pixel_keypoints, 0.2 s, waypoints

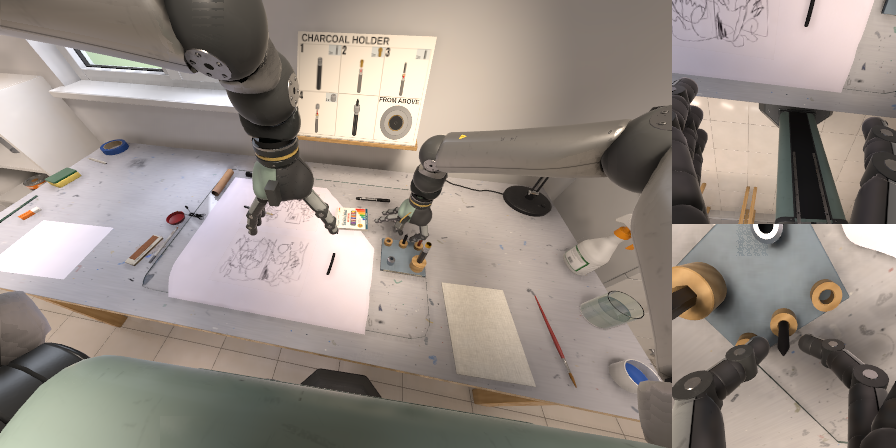R 228 35 722, 0 64 77, -74 -51 43, 23, tips 0 -21 145, 23 102 129, 0 20 146, -23 103 129. L -80 -1 427, 0 64 77, 99 10 -8, 126, tips 0 76 145, 23 -74 147, 0 -74 147, -23 -74 147. Base. Camera 650, 0 -64 -77

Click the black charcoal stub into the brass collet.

R579478507573521509564512504t500506498i500499501m500492497r500499500 L446421499495503500421492500 B500500500
